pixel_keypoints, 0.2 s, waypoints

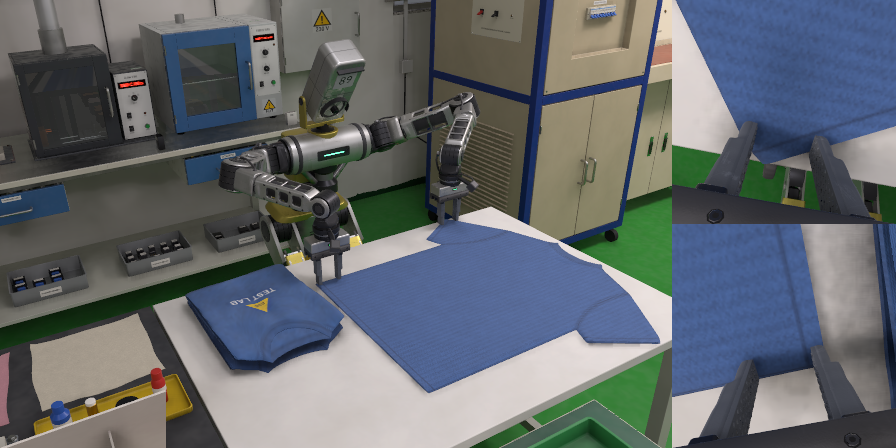R -19 139 1641, 4 90 43, -88 24 -41, 45. L 349 -17 1935, 4 90 43, -88 24 -42, 45. Base. Camera 854, -3 -90 -43

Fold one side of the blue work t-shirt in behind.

R490519501 L612438501 B500500500
